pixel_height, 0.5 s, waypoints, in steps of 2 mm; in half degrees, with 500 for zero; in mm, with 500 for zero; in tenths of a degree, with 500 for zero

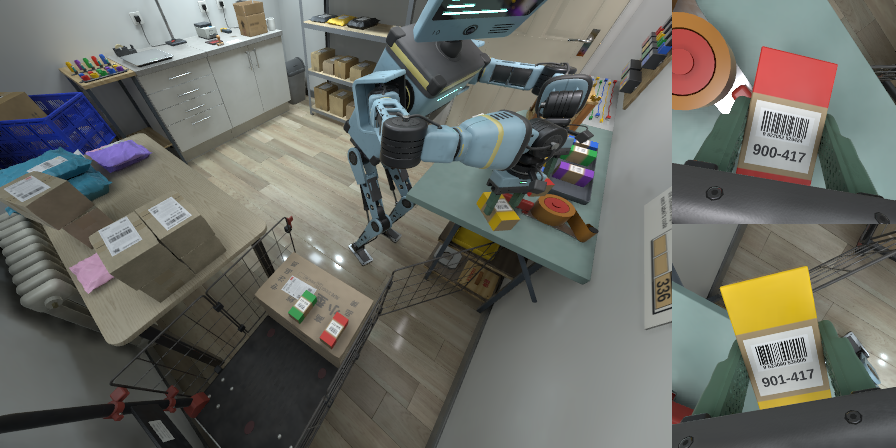R 456 502 461, 1 99 -14, -100 0 -6, 51. L 630 499 595, 2 92 -40, -100 0 -5, 51. Base. Camera 1490, -1 77 64, 100 2 0

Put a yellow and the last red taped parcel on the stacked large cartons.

R497208494500500500496 L534176496500500500497 B499417390
